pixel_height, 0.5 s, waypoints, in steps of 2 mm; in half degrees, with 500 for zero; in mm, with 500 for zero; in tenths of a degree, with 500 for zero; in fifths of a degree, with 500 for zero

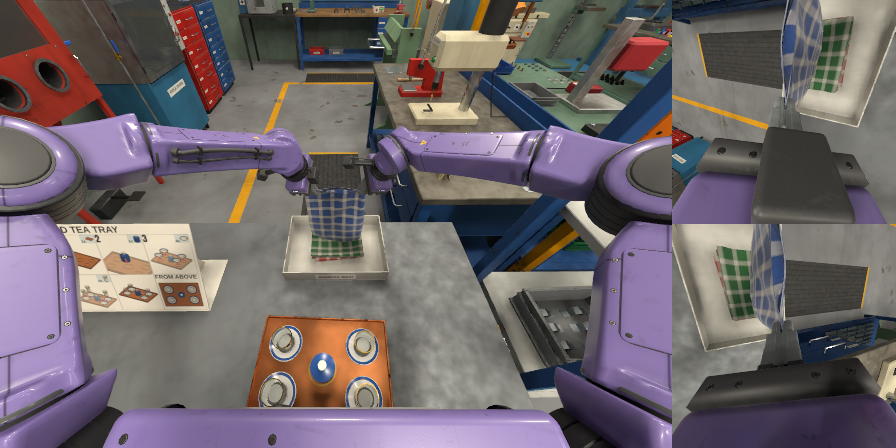R 82 446 509, -24 88 41, -14 -45 88, 3. L -72 445 505, 21 88 42, -12 45 -89, 3. Base. Head 0 50. Camera 1543, 0 77 64, 100 0 0

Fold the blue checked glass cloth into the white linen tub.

R362168565509500500497 L311170565509500500497
